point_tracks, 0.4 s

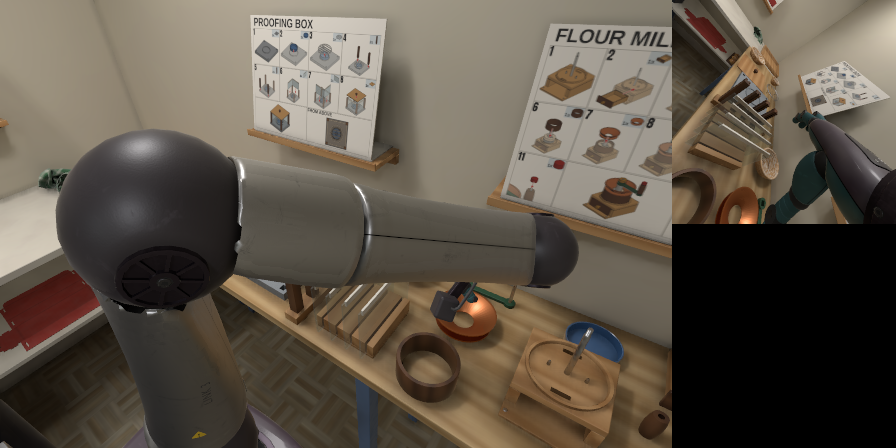R 156 68 604, 16 49 86, -64 -61 47, 96, tips 16 -36 107, 21 130 107, 4 130 108, -13 131 104, -31 125 83. Base. Camera 702, -6 -81 -59
0: (433.8, 229.9, 0.501)
1: (456.2, 287.8, 0.577)
2: (403.1, 241.7, 0.631)
3: (0.016, -0.036, 0.107)
4: (0.021, 0.130, 0.107)
5: (0.004, 0.130, 0.108)
6: (-0.013, 0.131, 0.104)
7: (-0.031, 0.125, 0.083)
base: (0.000, 0.000, 0.000)

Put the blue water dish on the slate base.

0: (435.4, 230.4, 0.500)
1: (457.5, 288.3, 0.576)
2: (404.3, 242.1, 0.630)
3: (0.016, -0.036, 0.106)
7: (-0.031, 0.125, 0.084)
base: (0.013, -0.104, -0.066)
